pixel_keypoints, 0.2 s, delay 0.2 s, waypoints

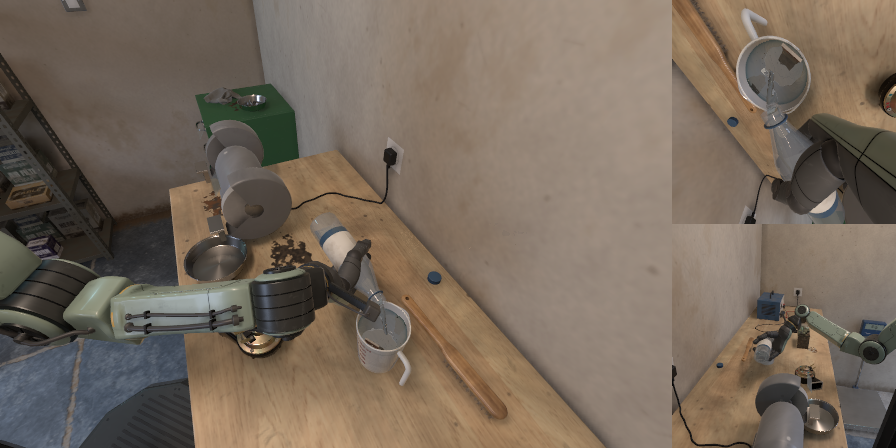R 55 58 602, 51 -57 65, -12 70 71, 17, tips 18 36 146, 27 71 148, 6 72 149, -16 87 145. Camera 1513, 0 -72 -69

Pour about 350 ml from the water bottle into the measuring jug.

R495606498527536506526546490t503518496i500489497m500495498r500497500
